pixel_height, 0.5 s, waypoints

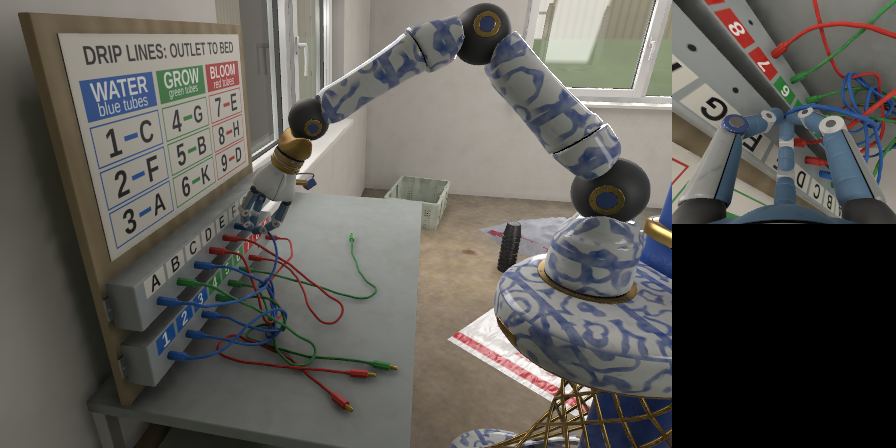R -169 357 806, -48 87 11, 15 20 -97, 2, tips 0 -9 146, 8 7 146, -4 6 144. Base. Camera 529, 0 40 92, 100 0 0

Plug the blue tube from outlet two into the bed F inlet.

R251225171499499500523t500487501i511503501m488503503 B500500500
